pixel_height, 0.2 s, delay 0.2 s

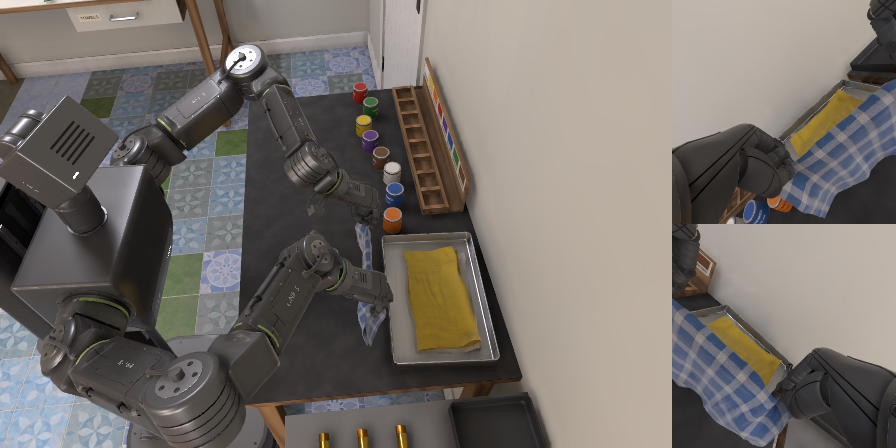R 26 819 453, 7 100 1, 100 -7 2, 0, tips 10 45 99, 18 38 104, 2 49 105, -10 38 102, -23 40 92. L 21 817 641, 7 100 0, -100 7 -2, 0, tips 15 -40 101, 19 -49 105, 7 -45 105, -11 -41 102, -23 -43 92. Base. Camera 998, -4 79 62, 100 5 0

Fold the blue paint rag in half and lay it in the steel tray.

R372301177499500500500t508525482i496478486m502488493r500500500l500500500 L366223178500500500500t503472480i497521489m497512494r500500500l500501500 B500500500
